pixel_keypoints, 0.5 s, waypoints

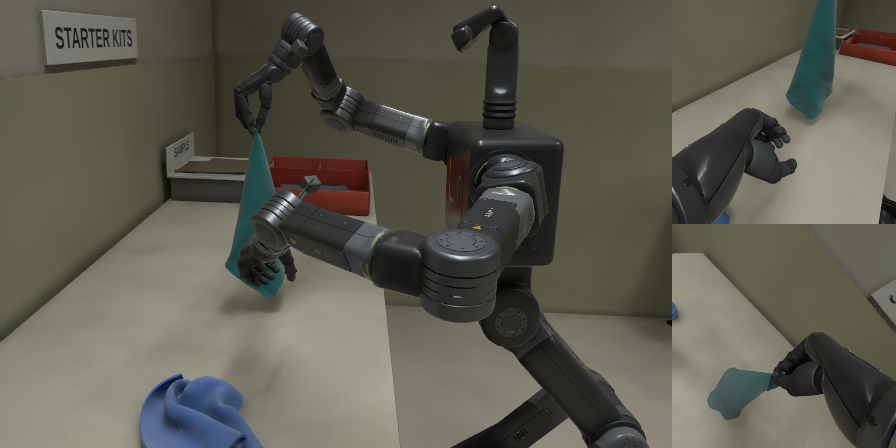R -177 -207 1310, -3 95 30, -98 2 -19, 0, tips 17 40 125, 22 52 126, 4 46 125, -12 47 122, -28 49 109. L -102 90 1134, 31 66 68, 81 20 -56, 26, tips 15 -27 125, 21 -67 125, 4 -67 125, -12 -68 121, -27 -70 109. Base. Camera 602, 4 -96 -29

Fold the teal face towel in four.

R417270500t499512496i498489496m500498499r500501500l500501500 L419508500t500500500i500500500m500500500r500500500l500500500 B500500500
